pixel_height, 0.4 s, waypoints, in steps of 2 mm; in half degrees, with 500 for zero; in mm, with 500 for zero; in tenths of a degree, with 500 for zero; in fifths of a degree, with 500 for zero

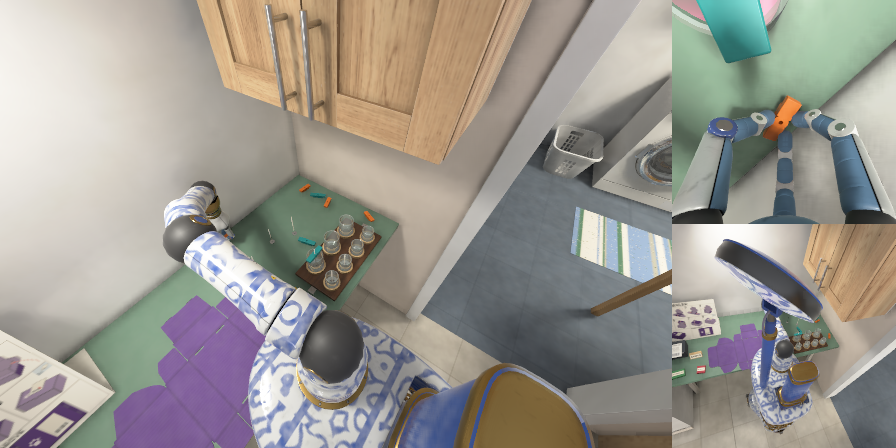R -441 776 589, -12 99 8, -90 -14 41, 21, tips 0 -20 147, 16 10 146, -13 9 145. Base. Head -54 50. Camera 1592, 0 77 64, 100 0 0

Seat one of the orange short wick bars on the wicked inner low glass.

R235229439500503499485t500505498i498497499m501496499 B500500500
